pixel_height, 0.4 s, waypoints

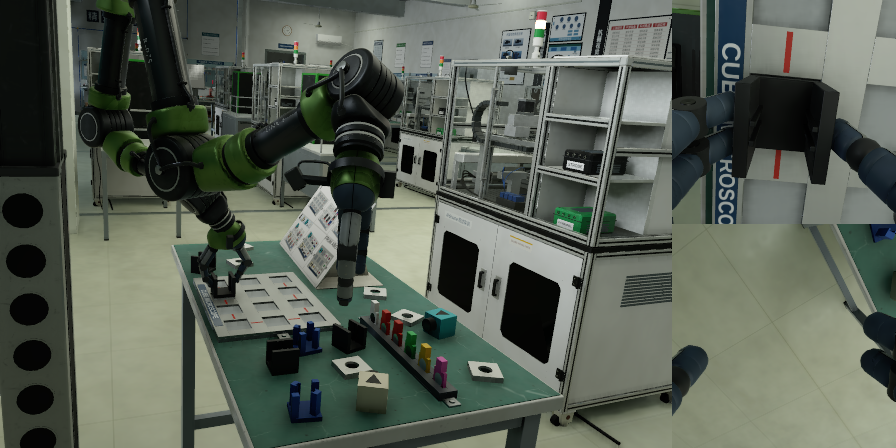R 31 226 653, 0 100 0, 9 0 100, 90, tips 0 -54 146, 12 53 147, -12 53 147. L -243 478 1301, -8 98 18, 93 1 38, 47, tips 0 32 145, 12 -32 147, -12 -32 147. Base. Camera 530, 2 24 97, 100 -7 0

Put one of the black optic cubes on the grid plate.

R347275303500500500501t500500500i500500500m500500500 L222281042500500501485t500487497i500511498m500511498 B500500500
